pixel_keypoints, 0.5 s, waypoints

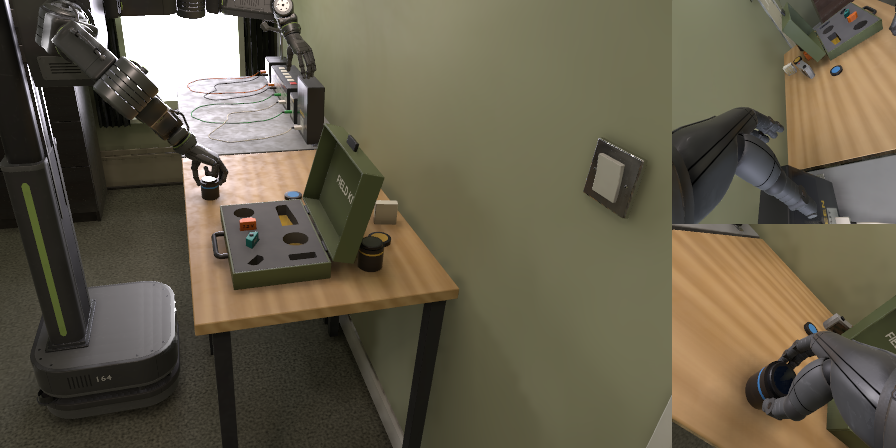R -347 -117 1480, -4 87 49, 96 -10 25, 42, tips 13 13 104, 20 68 105, 6 68 105, -8 34 52, -17 33 47. L -127 -492 1755, -5 87 49, -61 -41 67, 81, tips 13 10 103, 18 -89 104, 3 -90 105, -11 -90 102, -24 -88 86. Base. Camera 1485, 4 -87 -49

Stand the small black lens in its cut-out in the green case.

R370366494364429496382428494t501519496i499490499m500491498r500501495l500501496 L461215500 B500500500
